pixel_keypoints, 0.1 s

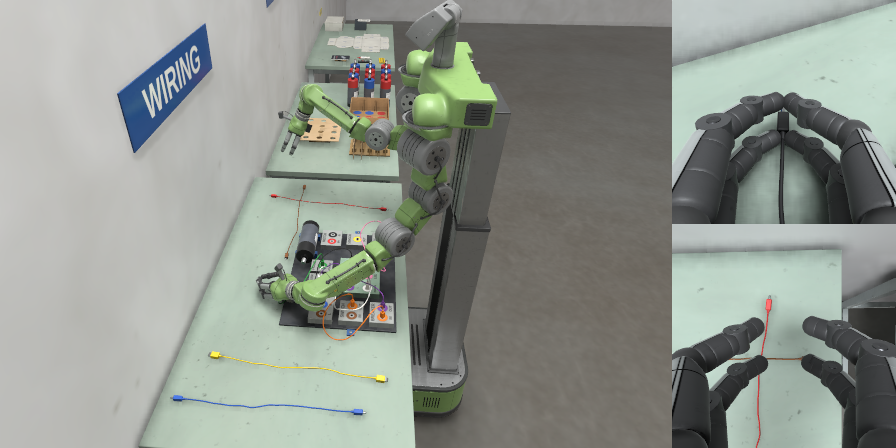R -197 -315 1955, -41 72 56, 8 -59 81, 30, tips 18 -23 147, 18 23 146, -18 23 147, -18 -23 147. L -240 197 1588, -69 -6 72, 67 -44 60, 0, tips 18 6 147, 18 -7 147, -18 -10 148, -18 9 148. Base. Camera 1925, 0 -81 -59

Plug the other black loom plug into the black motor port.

R462349500451389503453382498t500501500i500500500m500500500r500499500 L450594501430583501426588501t500462472i500549457m500550457r500451457 B500500500
